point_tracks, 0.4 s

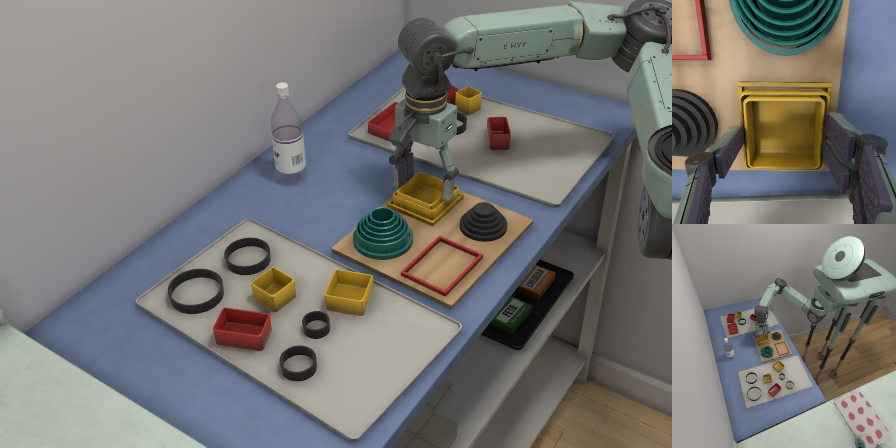R 148 -68 1403, 6 78 62, -78 -35 52, 75. Base. Camera 883, -6 -78 -62
0: (425.0, 119.2, 1.329)
1: (448.9, 191.2, 1.378)
2: (401.0, 172.6, 1.427)
base: (0.000, 0.000, 0.000)

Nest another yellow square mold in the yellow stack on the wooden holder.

0: (424.8, 117.9, 1.327)
1: (451.8, 191.0, 1.374)
2: (398.4, 170.4, 1.428)
